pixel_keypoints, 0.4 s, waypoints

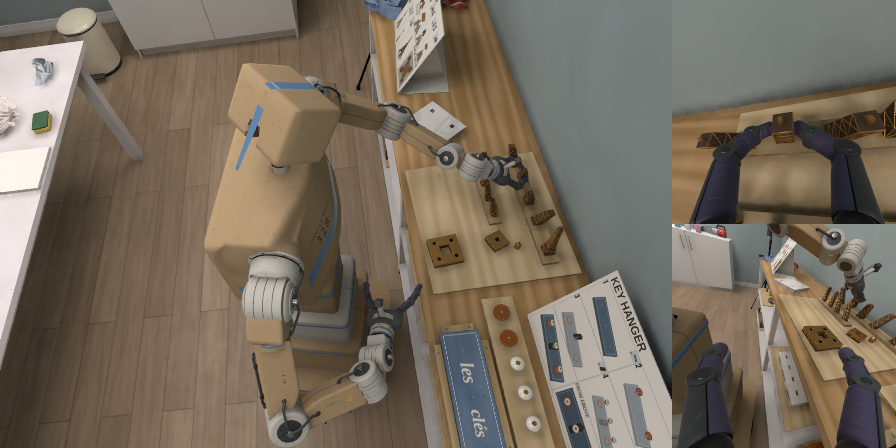R 155 174 1345, 25 -64 73, 95 0 -32, 126, tips 0 -74 146, 0 74 147. L 585 -158 1531, 83 2 56, 16 95 -27, 17, tips 0 17 145, 0 -16 146. Base. Camera 1381, -9 -50 -86

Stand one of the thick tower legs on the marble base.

R547643500529591500581594500 L659394464686406465684397462t500475487i500536479
